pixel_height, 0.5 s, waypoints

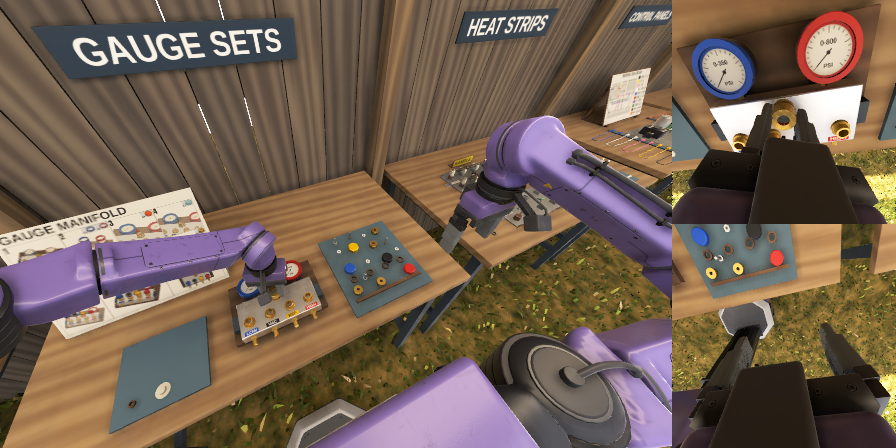R 281 370 317, 0 100 0, 92 0 40, 94. L -172 575 298, 0 100 0, 100 0 8, 32. Base. Camera 644, 0 72 70, 100 0 0

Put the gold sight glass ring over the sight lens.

R464237274 L273290068500507500515 B500500500
